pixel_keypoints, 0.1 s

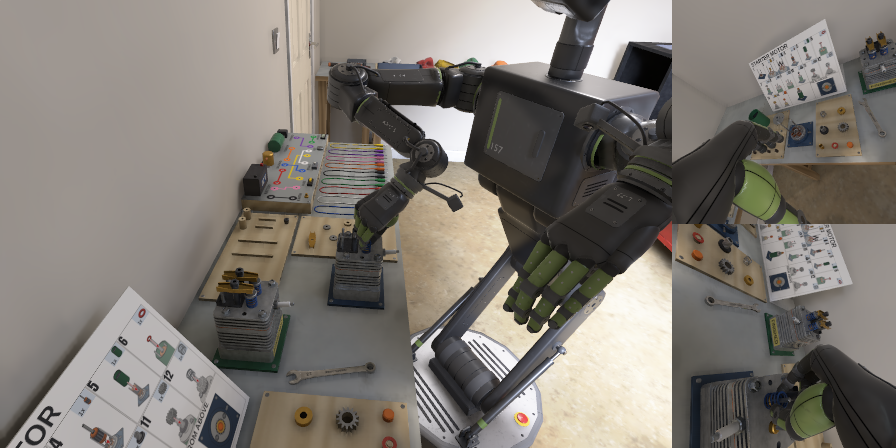R 69 41 850, -27 65 71, -73 34 -60, 5, tips 15 32 123, 16 60 125, 6 45 63, -10 43 56, -22 42 51. L 253 78 450, -2 82 56, 90 -23 36, 96, tips 15 12 123, 21 -106 124, 4 -106 125, -13 -107 122, -28 -104 102. Base. Camera 652, 2 -83 -56

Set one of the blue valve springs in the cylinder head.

R550471500533524498527529502t500501500i500499500m500500500r500500500l500500500 L755468500 B500500500
